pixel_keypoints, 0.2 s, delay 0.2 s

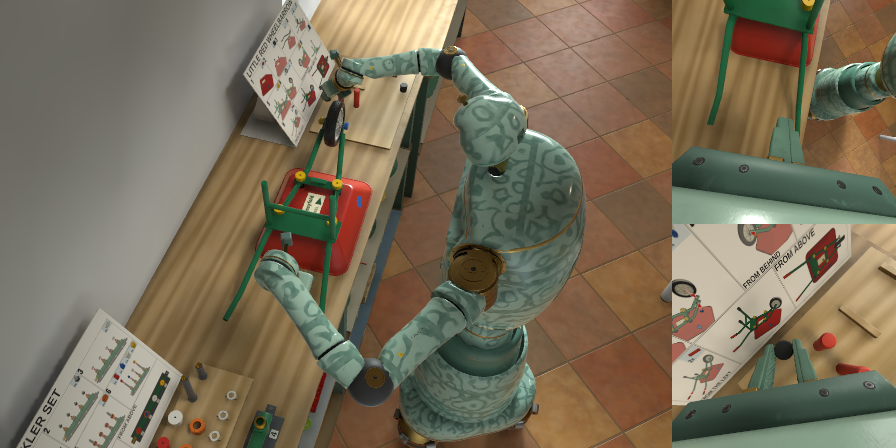R -25 -420 2165, -35 14 92, 78 -50 37, 24. L -97 143 1568, 12 22 97, 95 25 -17, 0. Base. Camera 2391, 0 -59 -80

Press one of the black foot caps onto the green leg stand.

R506239453488265457494261453 L448579500 B500500500
